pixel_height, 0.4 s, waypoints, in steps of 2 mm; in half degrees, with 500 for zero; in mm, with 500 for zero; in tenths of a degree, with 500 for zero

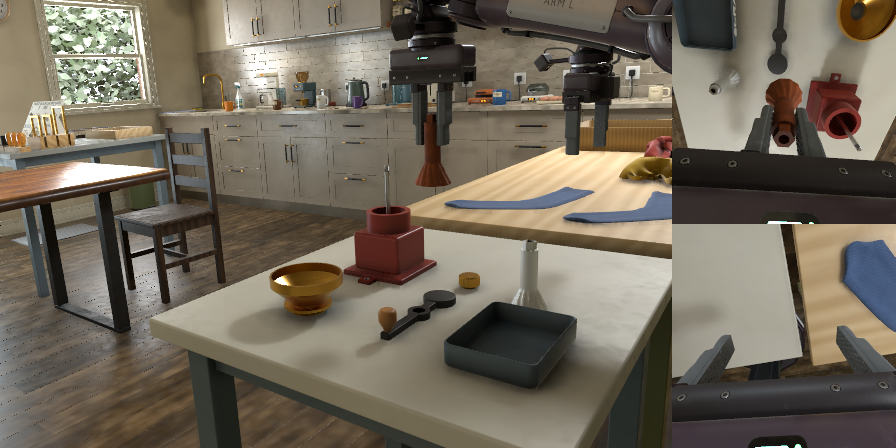R 434 130 1010, 0 100 0, 70 0 72, 110. L 132 82 815, -1 100 0, -79 -1 61, 23. Base. Camera 1127, -1 24 97, 100 6 0

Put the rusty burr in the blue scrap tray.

R586143498500500500500 L486192492500500500489 B500500500
